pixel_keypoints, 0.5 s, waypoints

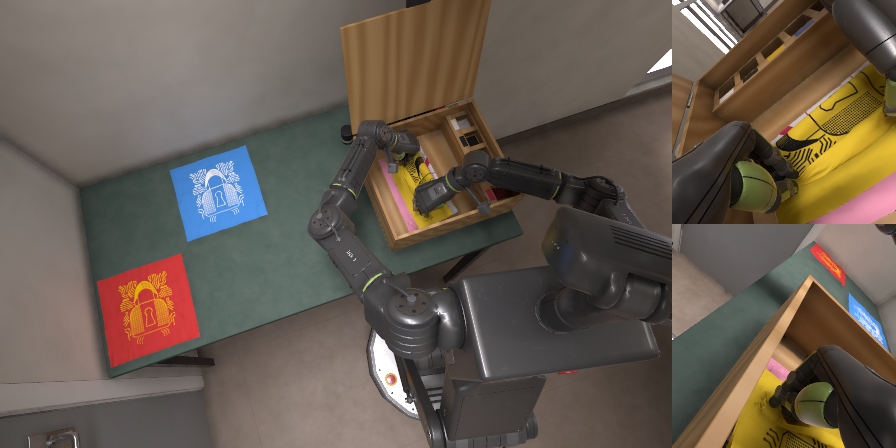R 261 -33 1230, 2 31 95, -93 35 -9, 0, tips 13 58 120, 22 47 124, 3 46 124, -13 47 122, -28 48 109. L 205 -190 1285, 3 33 94, -95 31 -9, 0, tips 16 -39 125, 22 -50 126, 6 -48 126, -12 -47 122, -28 -49 110. Base. Camera 1194, -3 -32 -95

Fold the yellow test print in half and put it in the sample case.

R598455488593477489587480489t507520488i497484492m502493496r500501500l500500500 L572370489t504463480i496521490m499511494r500499500l500500500 B500500500
